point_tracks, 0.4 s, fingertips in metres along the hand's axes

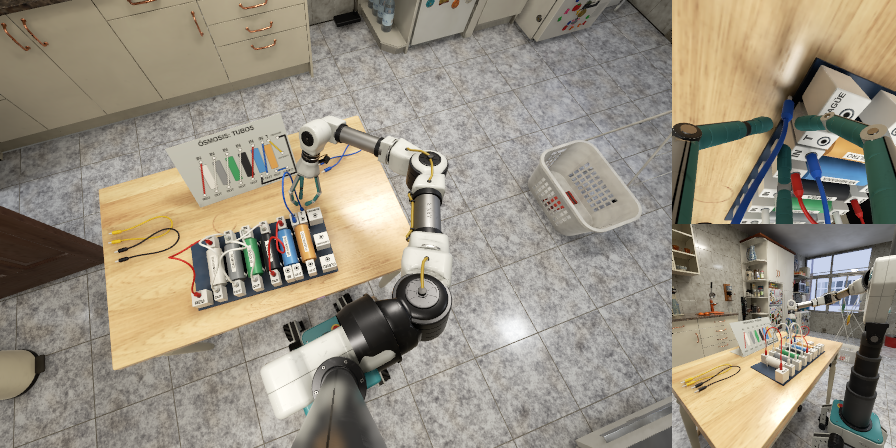R -130 -87 1147, -22 65 73, 19 76 -62, 27, tips 0 -20 199, 17 10 200, -17 10 199. Base. Camera 1121, 0 -36 -93
0: (305.3, 175.9, 1.059)
1: (299.8, 195.6, 1.161)
2: (301.3, 204.5, 1.133)
3 thumb: (0.000, -0.020, 0.199)
4 index: (0.017, 0.010, 0.200)
5 middle: (-0.017, 0.010, 0.199)
base: (0.000, 0.000, 0.000)

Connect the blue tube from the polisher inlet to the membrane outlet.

0: (304.0, 180.4, 1.074)
1: (298.7, 199.5, 1.177)
2: (300.2, 208.4, 1.148)
4 index: (0.018, 0.010, 0.200)
5 middle: (-0.017, 0.010, 0.200)
